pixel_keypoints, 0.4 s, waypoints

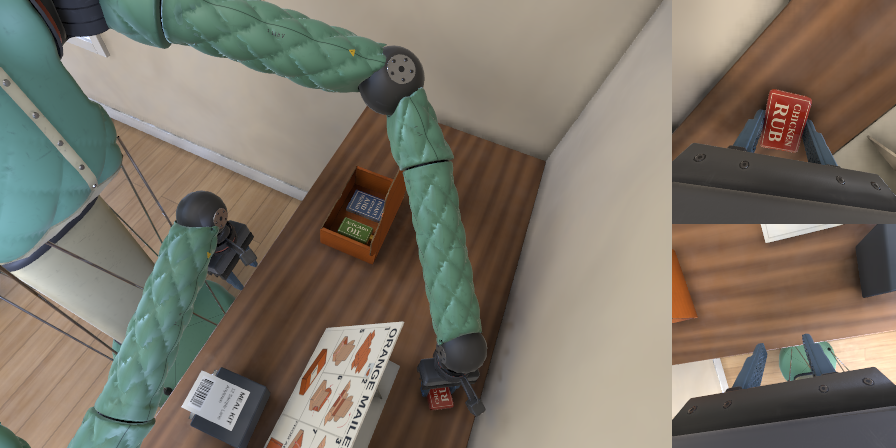R -202 109 868, 19 60 77, -41 77 -50, 51. L 227 366 871, -1 67 74, -99 8 -9, 51. Base. Camera 1801, 3 -53 -85

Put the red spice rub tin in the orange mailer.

R386526500417553499400592499 L615707472589743476617738475 B500500500
